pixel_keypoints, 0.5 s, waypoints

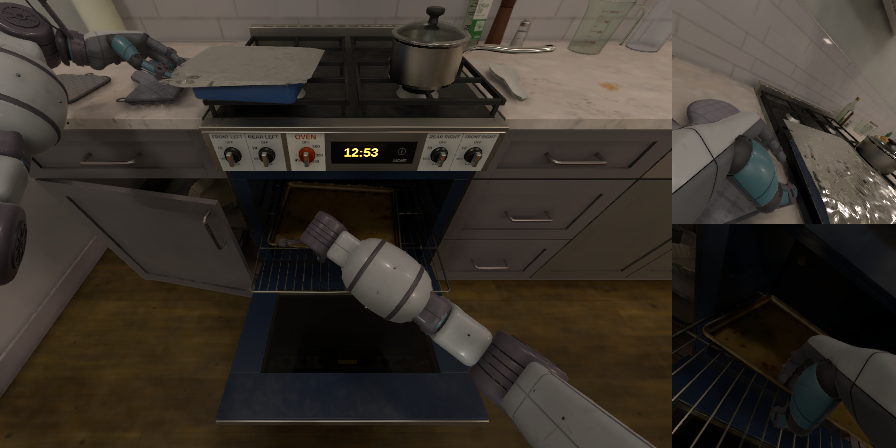R -43 84 838, 0 67 75, 4 -75 67, 37, tips 21 29 153, 33 87 155, 9 87 154. L -388 -373 636, 88 41 26, -13 72 -68, 23, tips 21 -28 153, 22 -88 155, 9 -54 93. Base. Head 0 49. Camera 1215, 0 -66 -75

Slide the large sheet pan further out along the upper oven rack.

R489517464490562471490544465t500499500i500500500m500499500 L288228500335276495347267503t500500500i500500500m500500500 B500500500
